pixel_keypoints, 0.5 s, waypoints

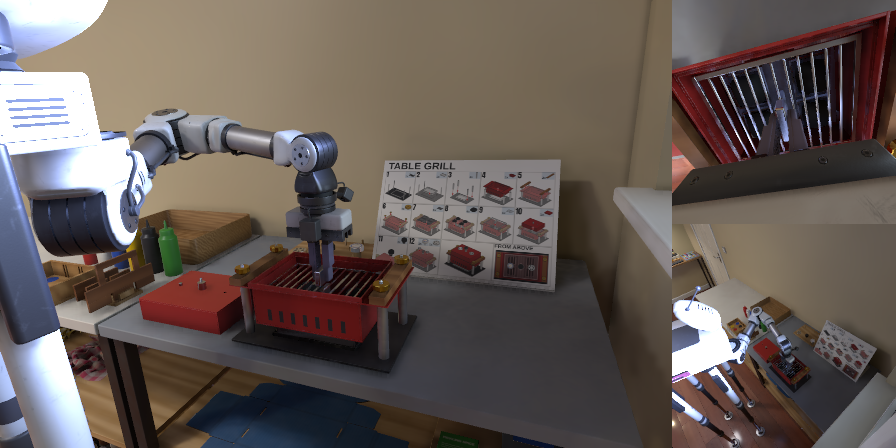R -25 91 780, 6 96 28, 91 6 -40, 12. Base. Camera 423, -6 -96 -28

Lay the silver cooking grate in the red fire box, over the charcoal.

R481479500474569504497574496 B500500500
